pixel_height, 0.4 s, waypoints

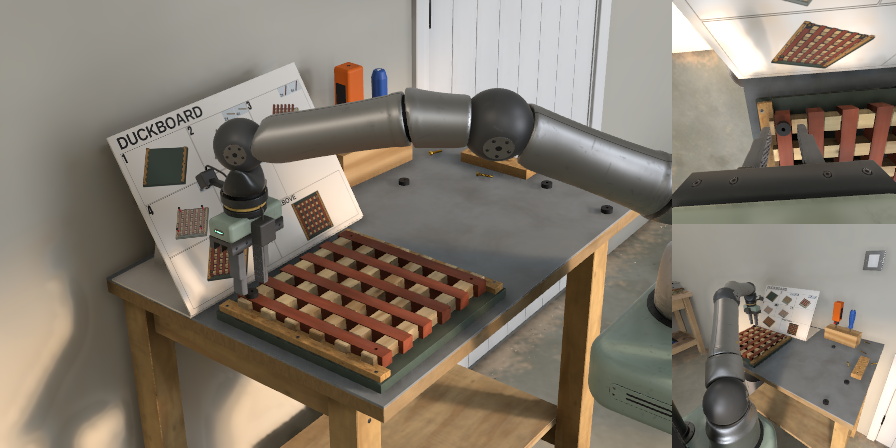R -159 833 1423, 0 100 0, 64 0 77, 34. Base. Camera 897, -2 46 89, 100 4 0

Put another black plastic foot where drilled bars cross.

R276240093500500500500
